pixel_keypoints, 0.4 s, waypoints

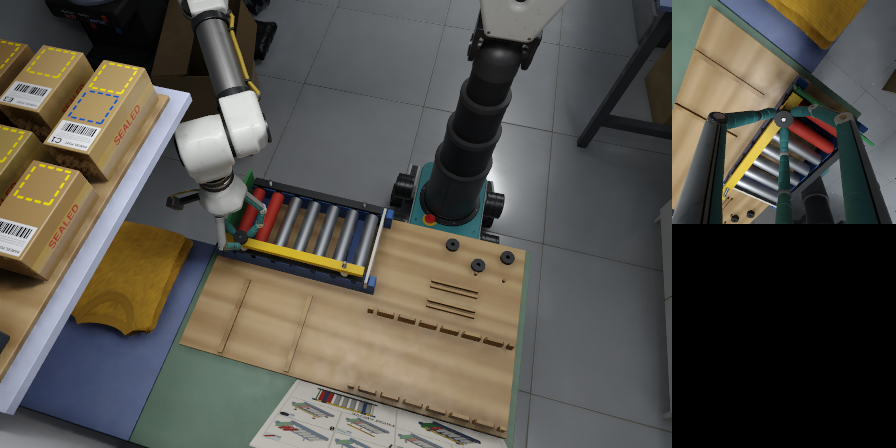R -195 25 988, 2 49 87, 19 -86 48, 26, tips 0 -20 199, 18 8 200, -16 10 200. Base. Camera 1765, -2 -49 -87

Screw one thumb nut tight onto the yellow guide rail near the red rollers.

R392469501398519510411513491t500512496i482493493m516489493 B500500500
